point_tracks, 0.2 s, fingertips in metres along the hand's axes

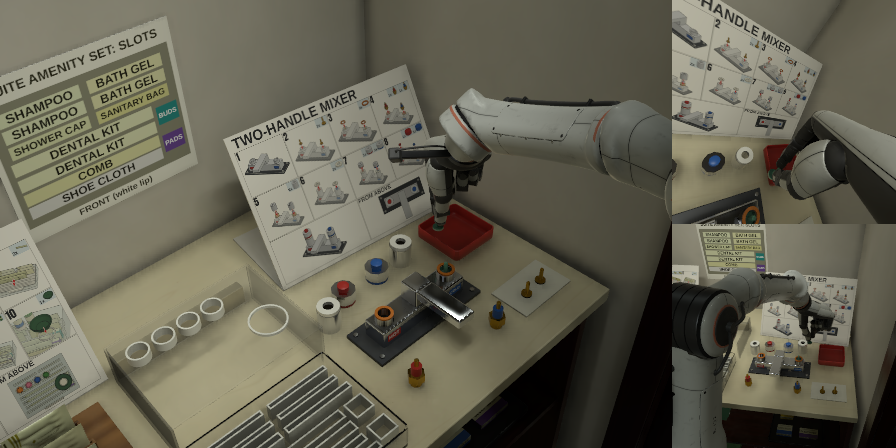R 185 -24 1301, 4 78 63, -2 -63 78, 0, tips 21 54 176, 23 78 179, 9 61 98, -14 58 87, -31 57 79. Base. Camera 964, -6 -77 -64
0: (441.7, 153.4, 1.226)
1: (439.3, 213.1, 1.293)
2: (437.8, 206.2, 1.309)
3 thumb: (0.021, 0.054, 0.176)
4 index: (0.023, 0.078, 0.179)
5 middle: (0.009, 0.061, 0.098)
6 ring: (-0.014, 0.058, 0.087)
7 little: (-0.031, 0.057, 0.079)
base: (0.000, 0.000, 0.000)

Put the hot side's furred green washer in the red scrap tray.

0: (453.1, 140.7, 1.254)
1: (449.8, 199.5, 1.323)
2: (449.9, 192.9, 1.338)
3 thumb: (0.022, 0.059, 0.175)
4 index: (0.024, 0.074, 0.177)
5 middle: (0.009, 0.062, 0.098)
6 ring: (-0.014, 0.058, 0.088)
7 little: (-0.030, 0.057, 0.079)
